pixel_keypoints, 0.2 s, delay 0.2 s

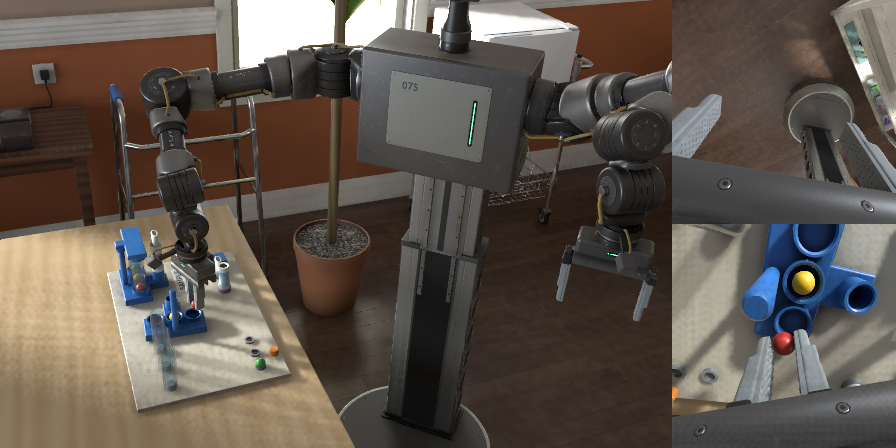R -314 172 1653, -3 86 52, -67 -40 62, 20. L 428 127 1200, -4 86 52, -92 -23 32, 110. Base. Camera 1091, 4 -86 -52

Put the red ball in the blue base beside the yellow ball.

R352547505360618506352609504 L777523500 B500500500
